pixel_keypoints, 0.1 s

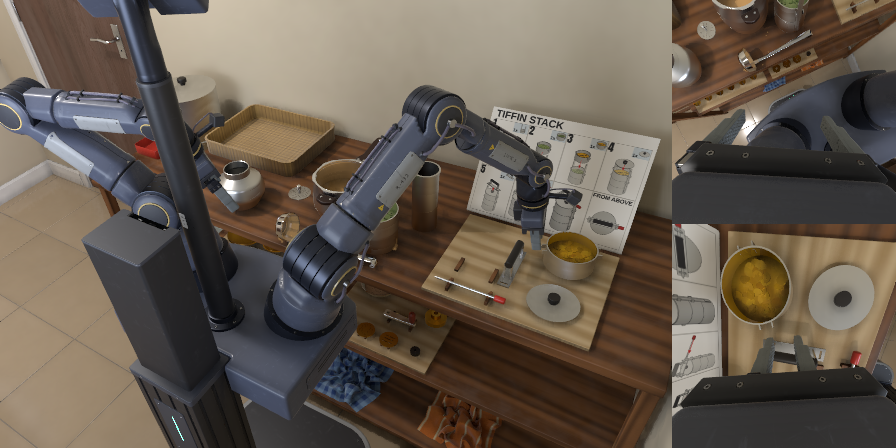R 484 38 1321, 29 71 64, -32 70 -63, 28. L -248 -70 1203, 40 59 71, 47 53 -70, 110. Base. Camera 1012, -7 -77 -63

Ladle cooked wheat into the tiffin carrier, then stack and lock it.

R716478491719521491723543488 L355396500 B500500500
